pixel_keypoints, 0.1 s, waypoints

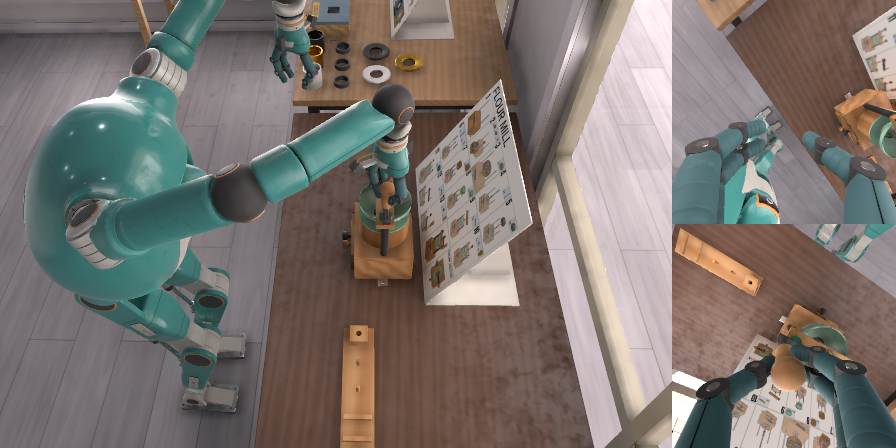R 105 -58 1178, 3 61 79, -50 -68 54, 13, tips 0 -15 144, 12 15 146, -12 16 146. L -94 -342 1381, 3 62 78, 78 48 -41, 39, tips 0 29 145, 12 -28 146, -12 -28 146. Base. Camera 1221, -3 -62 -79

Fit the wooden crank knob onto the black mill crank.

R555401503554466508548455501t500522488i500481492m500482492 L455217500468289501451277499t500500500i500500500m500500500 B500500500
